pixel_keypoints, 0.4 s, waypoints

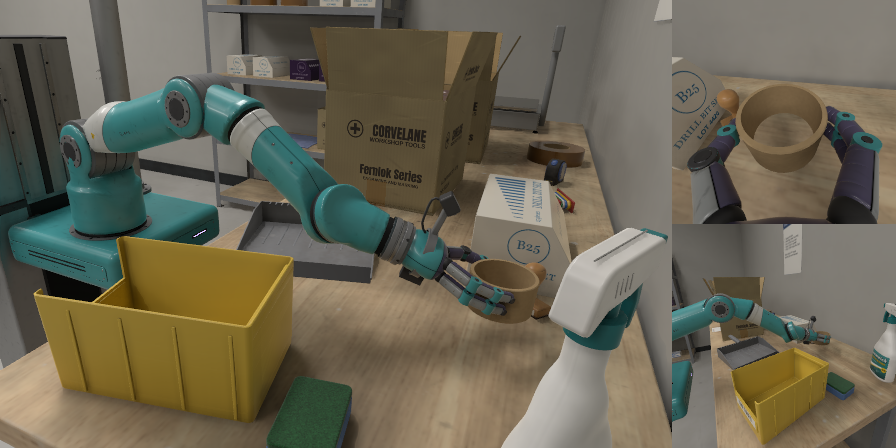R 207 77 606, 92 39 -2, -18 38 -91, 78, tips 0 -48 122, 10 45 123, -10 44 123. Camera 384, 3 -92 -39

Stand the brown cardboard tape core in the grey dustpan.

R492480586559494619575528657t500513500i500490500m500490500
